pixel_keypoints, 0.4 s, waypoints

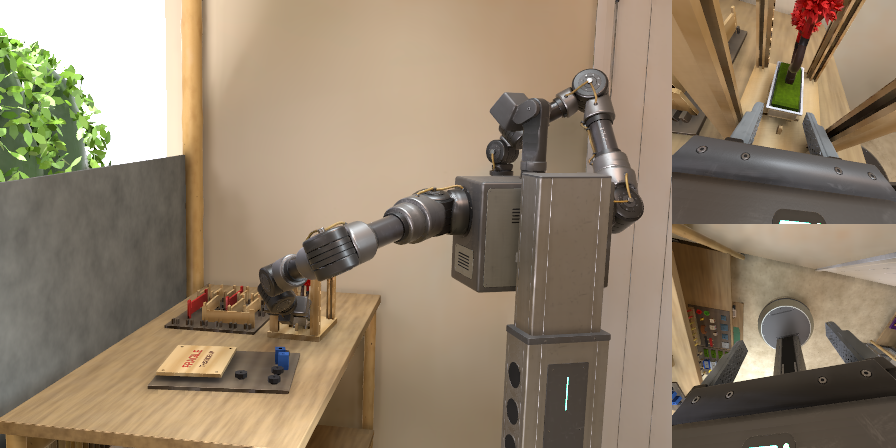R 487 -8 2302, -2 99 15, 97 -2 23, 110. L -105 248 2085, 20 37 91, 97 5 -24, 56. Base. Camera 618, 2 -99 -15

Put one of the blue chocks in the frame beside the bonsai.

R663435500 L442598467468619468440616469 B500500500
